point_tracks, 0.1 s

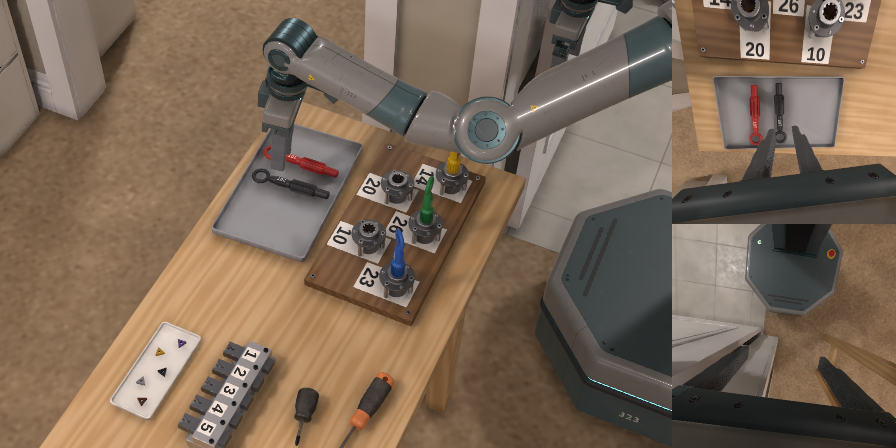R 457 -308 2249, 0 62 79, -43 71 -56, 128. L -97 -121 1978, -10 62 78, -23 75 -62, 30. Camera 2353, 0 -62 -78
0: (572.4, 24.4, 2.155)
1: (573.8, 46.9, 2.291)
2: (550.7, 93.6, 2.208)
10: (284.2, 106.7, 1.885)
11: (276.3, 164.6, 1.962)
12: (283.7, 144.4, 1.994)

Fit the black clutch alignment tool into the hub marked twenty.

0: (572.4, 24.4, 2.155)
1: (573.8, 46.9, 2.291)
2: (550.7, 93.5, 2.207)
10: (273.5, 113.7, 1.910)
11: (270.7, 170.4, 1.989)
12: (281.0, 150.6, 2.019)
